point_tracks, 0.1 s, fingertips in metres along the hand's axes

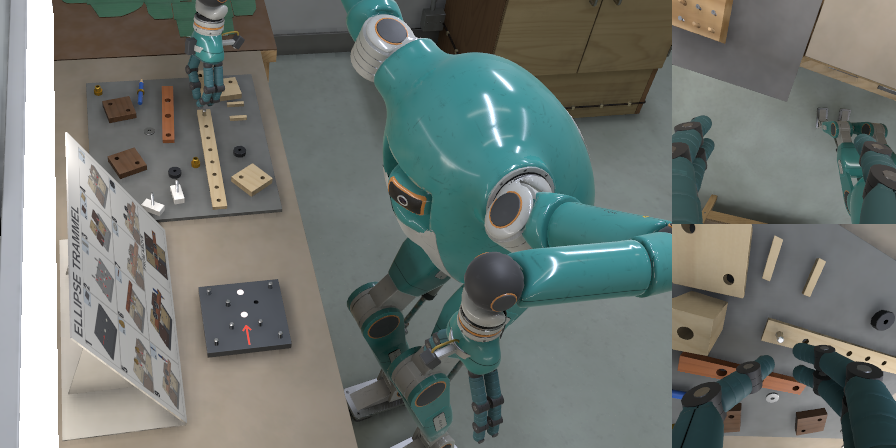R -279 -264 1952, -17 82 55, 59 53 -61, 16, tips 0 -17 146, 12 16 146, -12 15 146. L 170 229 1318, -9 68 73, -46 -68 57, 126, tips 0 75 145, 12 -74 147, -12 -74 147. Base. Camera 1339, 9 -68 -73
0: (205.8, 41.7, 1.886)
1: (196.0, 91.5, 1.963)
2: (204.8, 99.3, 1.941)
3 thumb: (0.000, -0.017, 0.146)
4 index: (0.012, 0.016, 0.146)
5 middle: (-0.012, 0.015, 0.146)
10: (474.1, 336.0, 1.231)
11: (430.1, 347.2, 1.360)
12: (485.5, 428.8, 1.276)
13 thumb: (0.000, 0.075, 0.145)
14 index: (0.012, -0.074, 0.147)
15 middle: (-0.012, -0.074, 0.147)
base: (0.000, 0.000, 0.000)

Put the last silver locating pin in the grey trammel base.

0: (205.7, 45.6, 1.894)
1: (195.7, 94.8, 1.971)
2: (204.6, 102.8, 1.948)
4 index: (0.012, 0.017, 0.146)
5 middle: (-0.012, 0.016, 0.146)
